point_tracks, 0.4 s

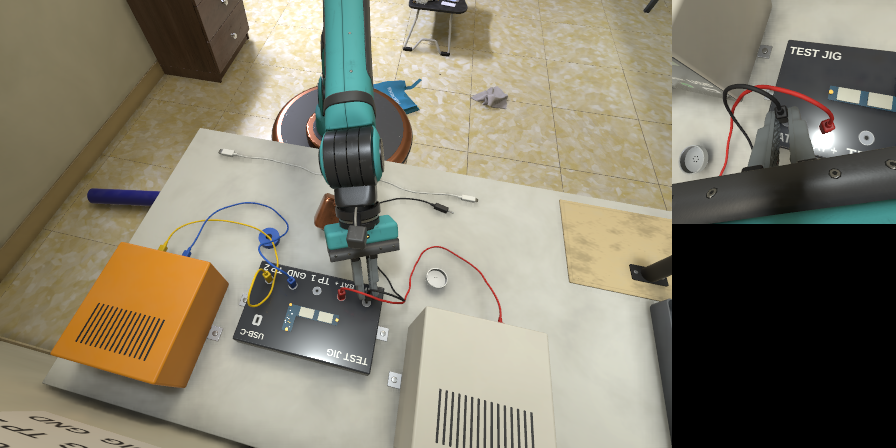R 53 112 548, 13 93 33, -98 17 -9, 11. Camera 607, -1 -49 -87
0: (358.5, 222.9, 0.508)
1: (374.8, 287.0, 0.550)
2: (357.1, 290.3, 0.547)

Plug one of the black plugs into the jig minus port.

0: (358.1, 227.9, 0.520)
1: (371.0, 290.9, 0.561)
2: (359.9, 293.1, 0.559)
